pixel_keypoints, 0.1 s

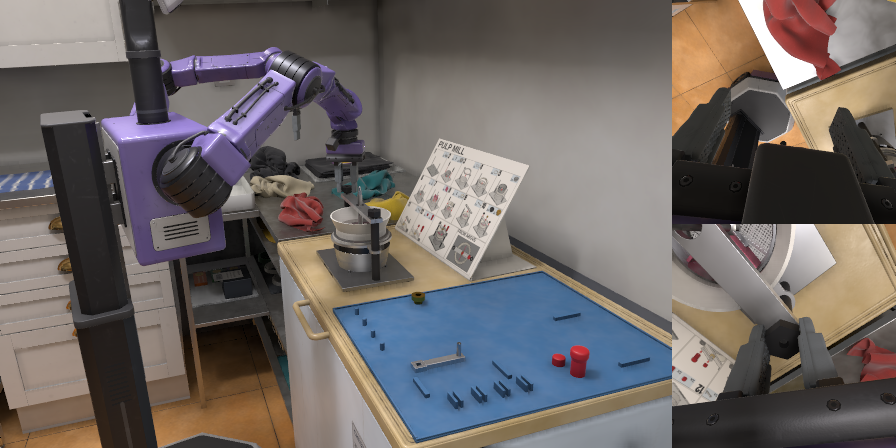R 30 -98 1469, 5 95 32, -98 -2 21, 29. L -167 -267 1673, 4 95 32, 95 6 -30, 94. Base. Camera 567, -5 -95 -32

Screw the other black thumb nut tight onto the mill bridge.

R509378501514445503506445499 L441307500
